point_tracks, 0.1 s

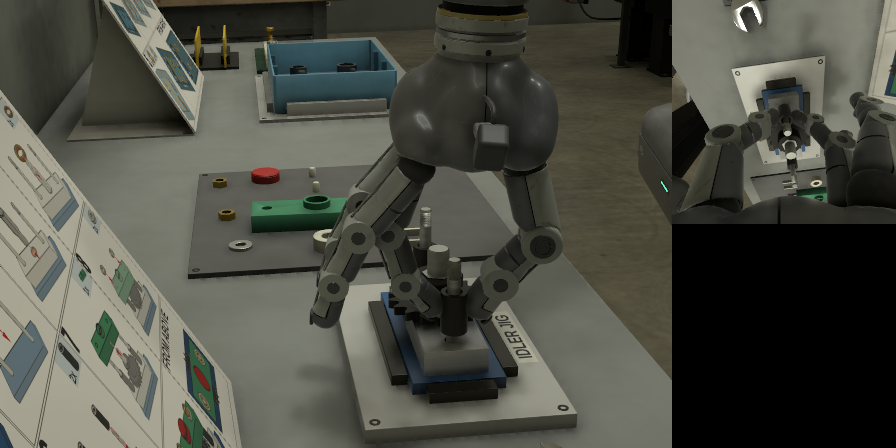R 89 49 688, -3 93 37, -100 -6 6, 12, tips 0 -17 175, 30 94 176, 0 18 178, -30 95 176. Camera 1231, -2 -94 -35
0: (470.7, 131.7, 0.644)
1: (478.9, 291.8, 0.687)
2: (434.8, 289.1, 0.689)
3: (0.000, -0.017, 0.175)
4: (0.030, 0.094, 0.176)
5: (0.000, 0.018, 0.178)
6: (-0.030, 0.095, 0.176)

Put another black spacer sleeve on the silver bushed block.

0: (470.8, 141.8, 0.647)
1: (470.6, 300.4, 0.690)
2: (442.4, 298.6, 0.691)
3: (0.000, 0.010, 0.162)
5: (0.000, -0.027, 0.150)
